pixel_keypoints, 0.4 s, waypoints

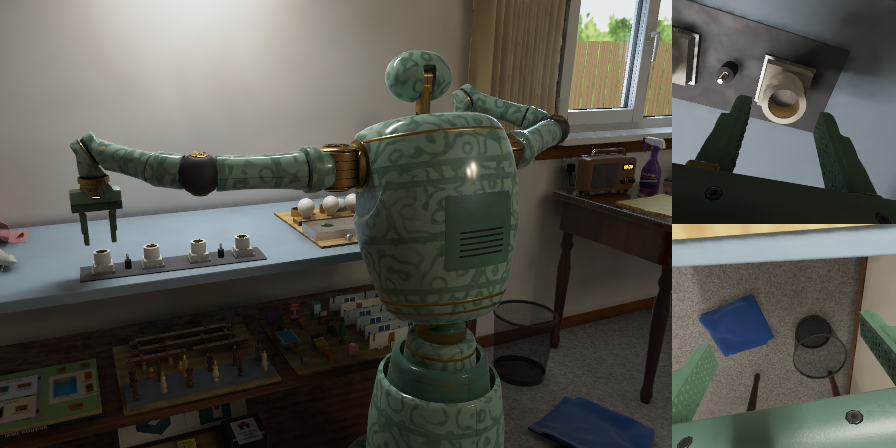R 413 -201 1928, -1 96 28, -57 -23 79, 110. L -565 34 1402, -1 96 29, -90 12 -42, 49. Base. Camera 522, 1 -96 -28

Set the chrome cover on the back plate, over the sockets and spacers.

R626353500 L260444499250520499280514499 B500500500
